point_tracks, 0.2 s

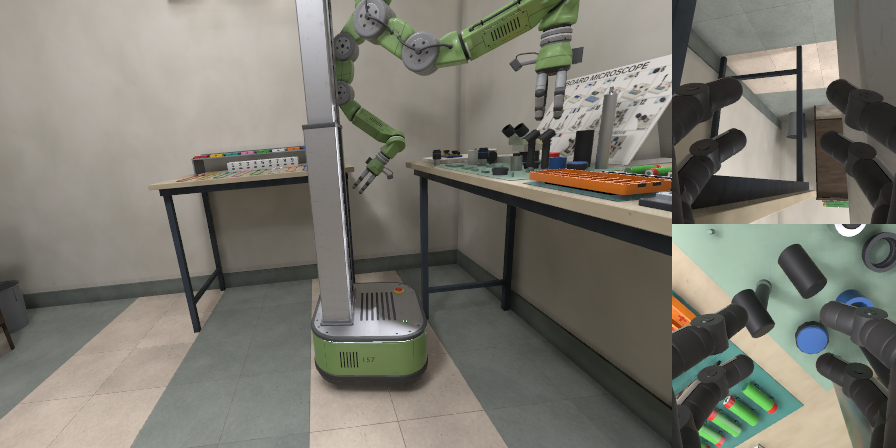R 515 -267 755, 8 96 27, 58 -26 77, 42, tips 18 -29 146, 18 29 146, -18 29 146, -18 -29 146. L 106 -167 1414, -59 73 34, -20 27 -94, 49, tips 18 33 147, 18 -33 146, -18 -33 146, -18 33 146. Base. Camera 943, -8 -96 -26
0: (552.9, 58.1, 0.723)
1: (546.9, 112.6, 0.731)
2: (548.2, 112.8, 0.779)
3: (0.018, -0.029, 0.146)
4: (0.018, 0.029, 0.146)
5: (-0.018, 0.029, 0.146)
6: (-0.018, -0.029, 0.146)
10: (375.2, 165.3, 1.374)
11: (357.3, 187.5, 1.382)
12: (359.3, 185.1, 1.447)
13: (0.018, 0.033, 0.147)
14: (0.018, -0.033, 0.146)
15: (-0.018, -0.033, 0.146)
16: (-0.018, 0.033, 0.146)
base: (0.000, 0.000, 0.000)

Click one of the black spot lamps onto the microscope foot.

0: (562.4, 55.0, 0.692)
1: (556.2, 111.8, 0.700)
2: (558.0, 112.1, 0.747)
10: (375.2, 165.3, 1.374)
11: (357.4, 187.5, 1.381)
12: (359.4, 185.1, 1.447)
14: (0.018, -0.034, 0.147)
15: (-0.018, -0.034, 0.147)
16: (-0.018, 0.032, 0.147)
